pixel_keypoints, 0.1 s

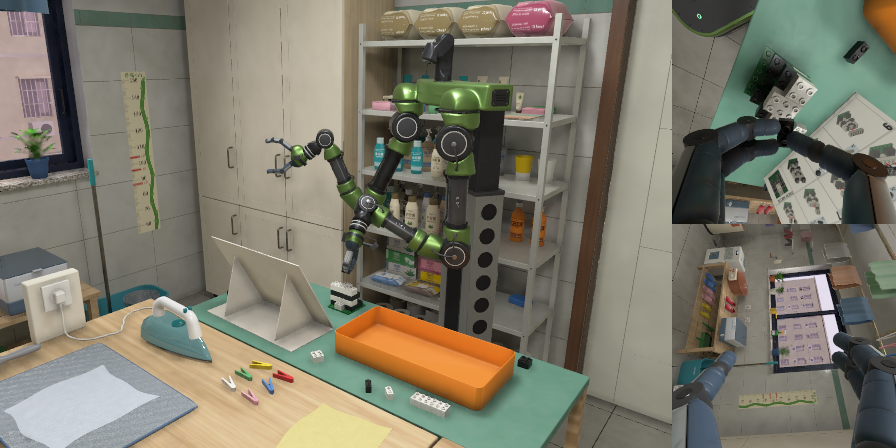R -267 -274 2204, -100 0 0, 0 -96 -29, 106, tips 0 -63 146, 12 61 147, -12 61 147. L 35 165 1888, -24 94 23, -21 18 -96, 6, tips 0 11 128, 12 -12 131, -12 -12 131. Base. Camera 840, 0 -96 -29

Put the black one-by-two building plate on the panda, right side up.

R463398500434418499433376501t500500500i500500500m500500500 L513521503509572507511570501t500496498i500503498m500503498 B500500500
